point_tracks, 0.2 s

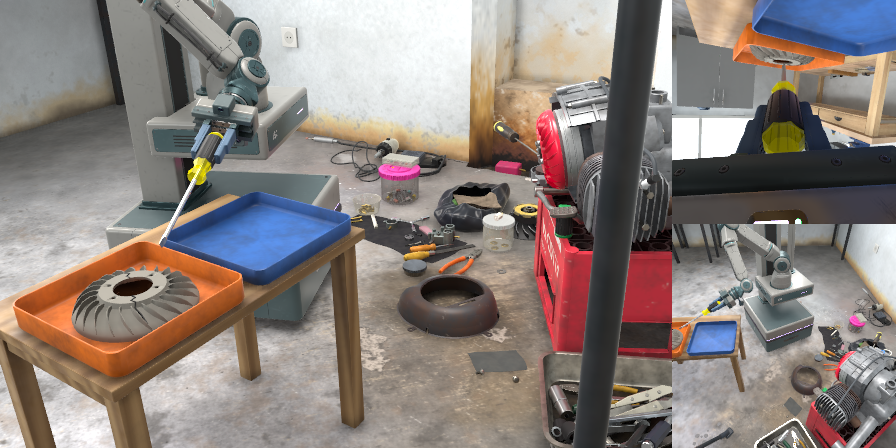R -222 -123 1236, -22 71 -67, 98 18 -13, 31. Base. Camera 952, -6 -91 -42
0: (228.9, 110.9, 1.317)
1: (192.9, 149.9, 1.240)
2: (220.8, 154.9, 1.233)
base: (0.000, 0.000, 0.000)

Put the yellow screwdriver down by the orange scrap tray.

0: (206.9, 110.0, 1.281)
1: (159.2, 151.7, 1.225)
2: (177.9, 156.1, 1.207)
